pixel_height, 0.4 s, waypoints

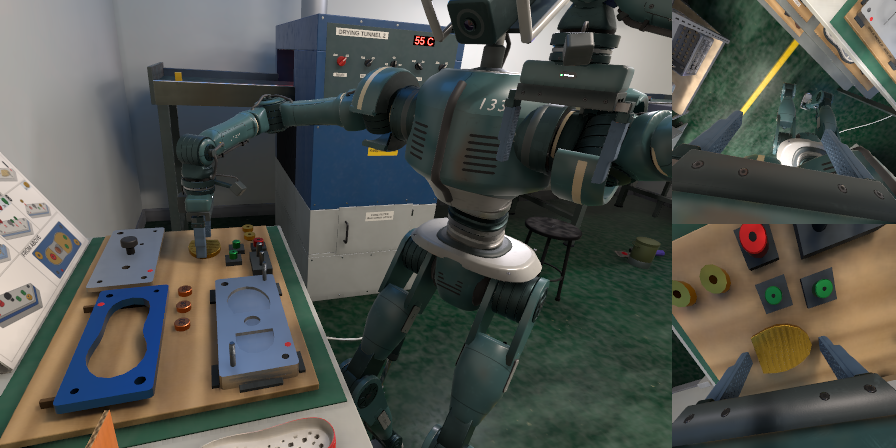R -273 405 785, 0 100 0, 20 -1 -98, 93. L 289 111 501, 0 100 0, -70 0 71, 110. Base. Camera 444, 3 40 92, 100 -6 0

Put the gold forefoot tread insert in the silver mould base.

R203243033500500500500 L548161334 B500500500
